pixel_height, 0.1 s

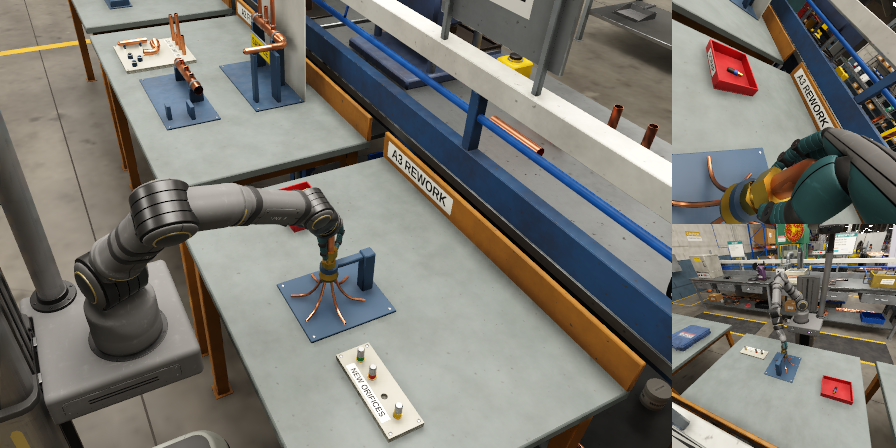R 11 861 977, 0 100 -1, 45 1 90, 27, tips 11 18 104, 21 57 105, 5 58 105. Base. Camera 1024, 2 63 78, 100 -3 0

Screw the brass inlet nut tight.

R328249162500556500485t503515497i499492498m500493498 B500500500
